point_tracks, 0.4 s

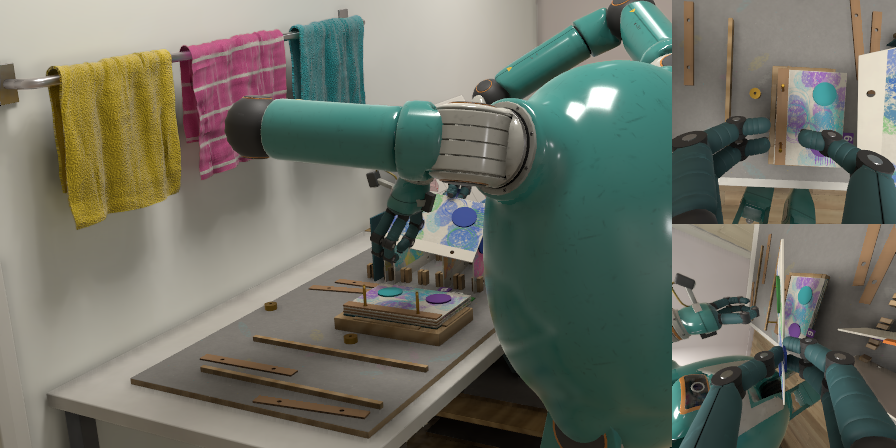R 215 -57 1846, -37 81 -45, 14 53 83, 0, tips 0 -7 145, 12 7 146, -12 6 146. L 98 54 1701, -22 88 42, 54 -25 80, 26, tips 0 22 129, 12 -21 131, -12 -21 131. Base. Camera 655, -7 -96 -26
0: (471.9, 141.7, 1.900)
1: (451.5, 188.9, 1.837)
2: (452.0, 195.0, 1.854)
3: (0.000, -0.007, 0.145)
4: (0.012, 0.007, 0.146)
5: (-0.012, 0.006, 0.146)
10: (410.2, 191.3, 1.651)
11: (399.4, 250.9, 1.719)
12: (386.0, 258.3, 1.682)
13: (0.000, 0.022, 0.129)
14: (0.012, -0.021, 0.131)
15: (-0.012, -0.021, 0.131)
base: (0.000, 0.000, 0.000)

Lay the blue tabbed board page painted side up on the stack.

0: (459.5, 173.8, 1.891)
1: (434.7, 214.9, 1.818)
2: (437.6, 222.6, 1.830)
3: (0.000, 0.016, 0.131)
4: (0.012, -0.011, 0.137)
5: (-0.012, -0.013, 0.136)
10: (410.2, 191.6, 1.651)
11: (399.5, 251.2, 1.719)
12: (386.0, 258.7, 1.682)
14: (0.012, -0.022, 0.131)
15: (-0.012, -0.022, 0.131)
